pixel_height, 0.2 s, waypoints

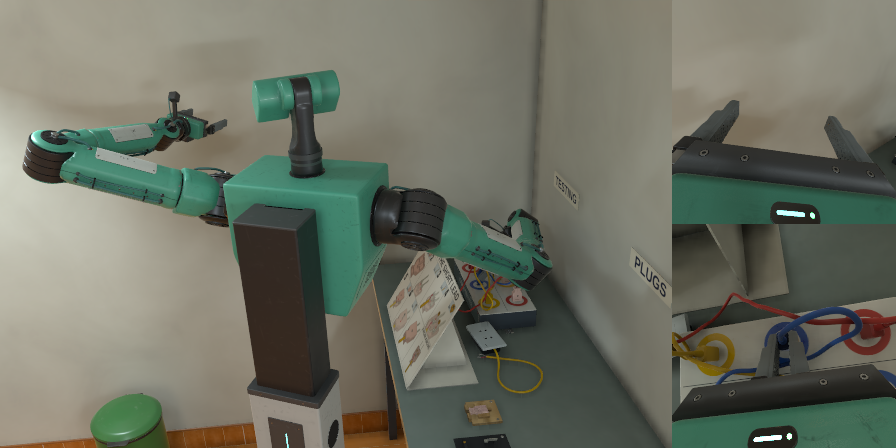R 379 1071 1853, -60 80 -4, -6 0 100, 13. L -424 530 1944, 41 7 91, 88 22 -41, 110. Base. Camera 1165, -3 42 91, 100 7 0

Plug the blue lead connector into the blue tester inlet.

R480276087500500500487 L206117636500500500500 B500500500
